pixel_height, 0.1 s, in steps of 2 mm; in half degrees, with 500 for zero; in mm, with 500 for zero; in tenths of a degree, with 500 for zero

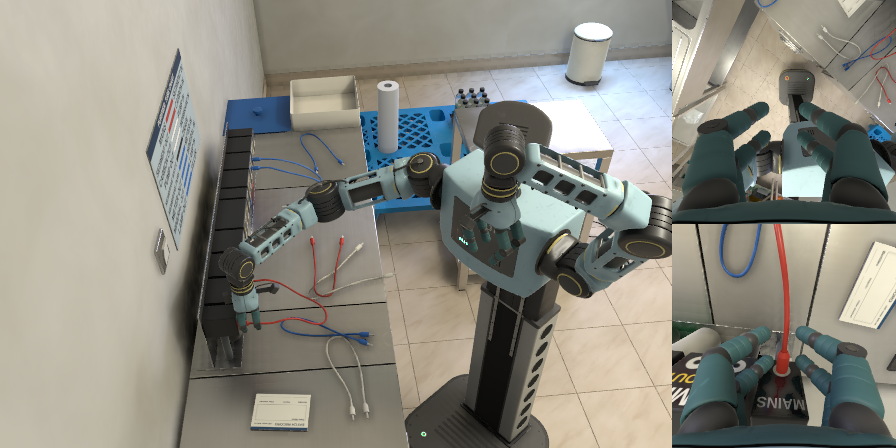R -302 1299 1075, 1 100 0, 17 0 -98, 25, tips 18 -22 131, 19 20 131, -19 21 131, -19 -20 131. L 244 826 840, 0 100 0, -64 0 77, 30, tips 19 23 131, 19 -23 131, -19 -23 132, -19 23 131. Base. Camera 2325, -4 67 75, 100 6 0

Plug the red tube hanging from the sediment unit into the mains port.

R250320514500500500502t500500500i500502500m500500500r500495500 L489246750500500500499m500500500r500500500 B500500500
